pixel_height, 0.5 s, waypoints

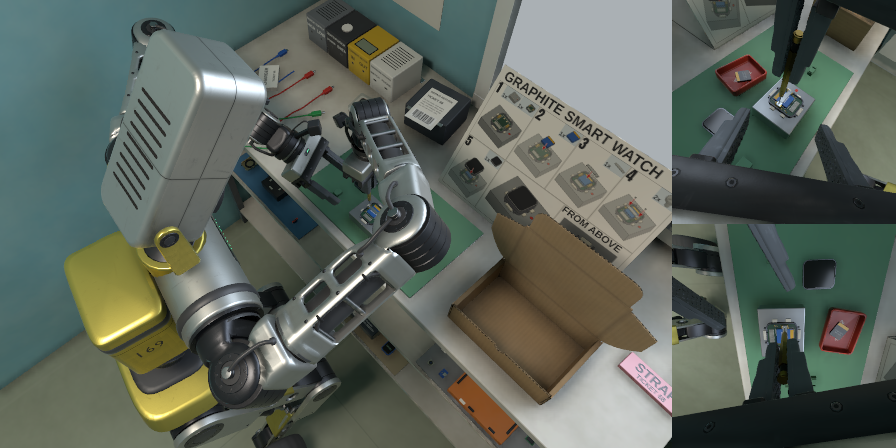R 23 892 611, -1 100 0, 61 0 79, 8. L -37 913 627, 73 61 -29, -37 0 -93, 70. Base. Camera 1017, -4 86 50, 100 5 0

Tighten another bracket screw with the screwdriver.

R367183129499488500492 L339184104 B500500500
